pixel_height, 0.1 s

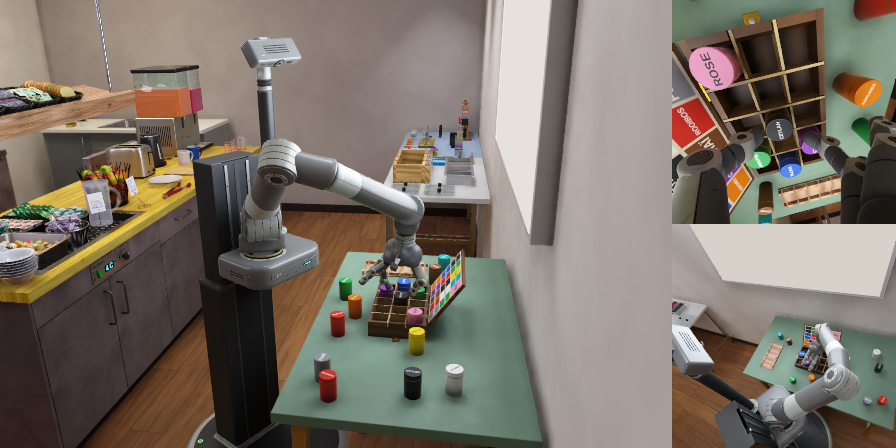R 175 761 1589, -5 97 22, -89 -15 43, 54, tips 0 -40 176, 30 113 167, 0 37 178, -30 110 168. Base. Camera 864, -1 33 95, 100 3 0

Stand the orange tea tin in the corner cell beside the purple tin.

R390278130497521503501t500499500i500510492m500500500r500512491 B500500500
